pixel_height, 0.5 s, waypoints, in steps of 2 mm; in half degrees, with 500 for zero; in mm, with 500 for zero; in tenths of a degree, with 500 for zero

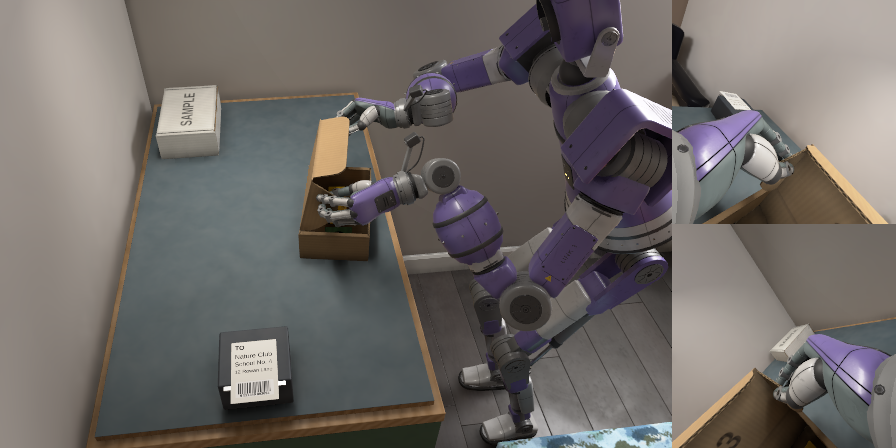R 4 745 1080, -78 37 -50, -55 -4 83, 0, tips 16 38 124, 21 54 124, 4 52 125, -12 50 121. L -17 747 858, -83 36 43, 47 4 88, 4, tips 16 -40 124, 22 -55 126, 4 -62 124, -12 -51 121. Base. Camera 1796, 0 69 72, 100 0 0

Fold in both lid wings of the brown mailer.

R337136525499519500500t499511496i500494498m500495498r500500500 L325196524501499500496t501490497i499512496m500500500r500500500 B500500500
